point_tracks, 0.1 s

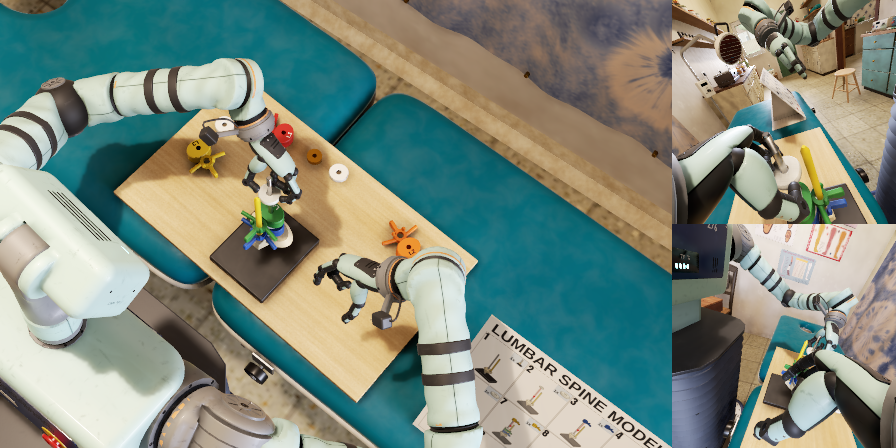R -5 110 1389, -42 59 69, -59 -75 28, 39, tips 13 4 105, 13 75 105, 5 36 63. L -108 -43 1515, -21 71 67, -91 -39 13, 21, tips 15 -15 91, 14 -61 91, 5 -37 57. Camera 2339, 4 -38 -92
0: (367.3, 251.1, 1.306)
1: (343.5, 312.4, 1.381)
2: (319.9, 281.6, 1.397)
3: (0.013, 0.004, 0.105)
4: (0.013, 0.075, 0.105)
5: (0.005, 0.036, 0.063)
10: (281.4, 139.7, 1.434)
11: (257.3, 191.4, 1.517)
12: (280.1, 201.3, 1.512)
13: (0.015, -0.015, 0.091)
14: (0.014, -0.061, 0.091)
15: (0.005, -0.037, 0.057)

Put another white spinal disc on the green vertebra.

0: (367.2, 251.1, 1.306)
1: (343.4, 312.5, 1.380)
2: (319.8, 281.6, 1.397)
5: (0.005, 0.036, 0.062)
10: (281.6, 149.7, 1.463)
11: (258.7, 200.0, 1.547)
12: (279.6, 209.0, 1.542)
13: (0.015, -0.017, 0.091)
14: (0.014, -0.059, 0.091)
